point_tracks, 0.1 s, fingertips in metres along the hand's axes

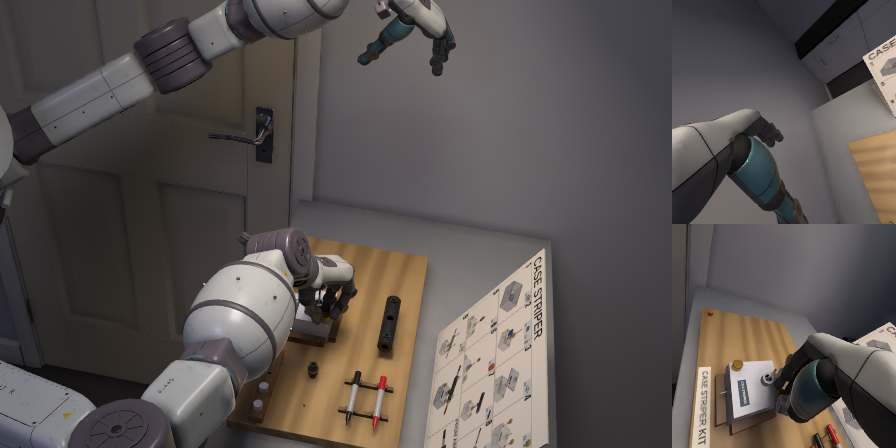R -21 163 1487, -3 76 65, 78 -38 49, 10, tips 21 41 154, 34 71 155, 9 72 155. L 123 -301 1469, -27 52 81, -95 -4 -30, 119, tips 21 14 152, 30 -130 154, 6 -130 154. Base. Camera 1157, 6 -78 -63
0: (325.1, 263.3, 1.409)
1: (317.3, 313.6, 1.480)
2: (330.0, 306.6, 1.494)
3 thumb: (0.021, 0.041, 0.154)
4 index: (0.034, 0.071, 0.155)
5 middle: (0.009, 0.072, 0.155)
10: (425.0, 12.5, 1.372)
11: (366.0, 56.4, 1.449)
12: (435.9, 63.8, 1.490)
13 thumb: (0.021, 0.014, 0.152)
14 index: (0.030, -0.130, 0.154)
15 middle: (0.006, -0.130, 0.154)
base: (0.000, 0.000, 0.000)

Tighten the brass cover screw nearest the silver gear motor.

0: (324.1, 263.6, 1.412)
1: (318.3, 312.3, 1.485)
2: (327.7, 308.8, 1.493)
3 thumb: (0.022, 0.048, 0.152)
4 index: (0.033, 0.071, 0.154)
5 middle: (0.008, 0.069, 0.154)
10: (425.2, 12.7, 1.372)
11: (366.1, 56.4, 1.449)
12: (436.0, 63.9, 1.490)
13 thumb: (0.021, 0.013, 0.152)
